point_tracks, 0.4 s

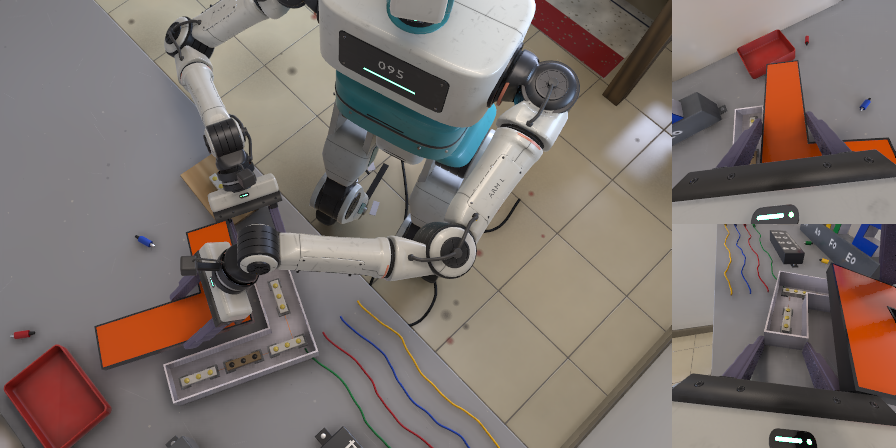R -133 78 1261, 27 91 33, -94 32 -13, 72. L -264 166 1137, -57 50 65, -35 -87 35, 81. Base. Camera 1222, 0 -36 -93
0: (247.4, 206.8, 1.222)
1: (288.9, 255.4, 1.267)
2: (244.2, 271.0, 1.255)
10: (215.5, 288.2, 1.058)
11: (176.9, 291.8, 1.154)
12: (192.6, 344.4, 1.119)
base: (0.000, 0.000, 0.000)

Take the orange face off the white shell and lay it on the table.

0: (247.8, 207.9, 1.220)
1: (287.3, 256.6, 1.267)
2: (247.7, 271.1, 1.256)
10: (191.3, 280.1, 1.112)
11: (158.9, 296.9, 1.198)
12: (166.5, 321.5, 1.181)
